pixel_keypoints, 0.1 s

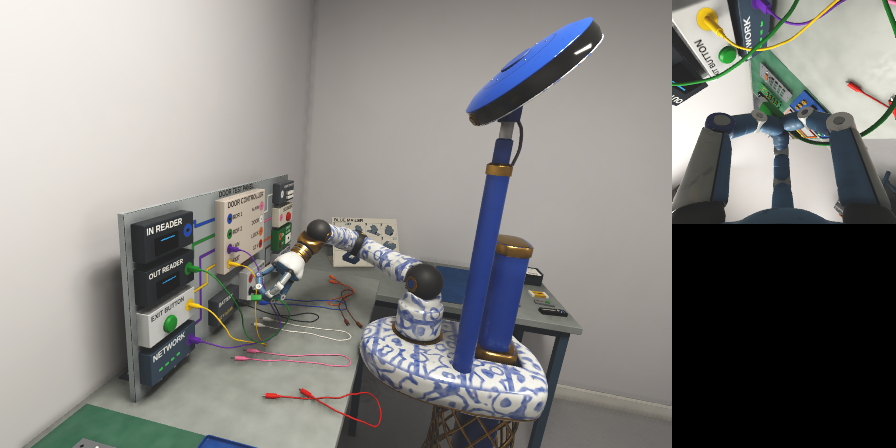R -193 199 947, -57 70 -43, 82 53 -21, 1, tips 0 -9 130, 8 1 134, -8 1 134. Base. Camera 663, 8 -97 -24

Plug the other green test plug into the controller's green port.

R458541556426575548433584541t500511493i476490478m524490478 B500500500
